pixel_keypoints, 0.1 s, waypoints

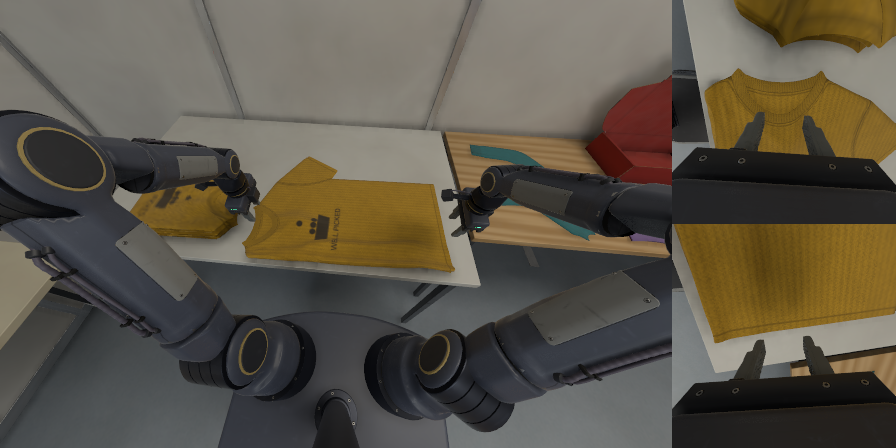R 362 2 683, 0 42 91, 9 -90 42, 50. L -263 -44 714, 2 42 91, 9 -90 42, 50. Base. Head 6 56. Camera 671, 0 -56 -83

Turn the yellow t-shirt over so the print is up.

R632452542615500530612472533 L409430539425452532420479529 B500500501 E502500
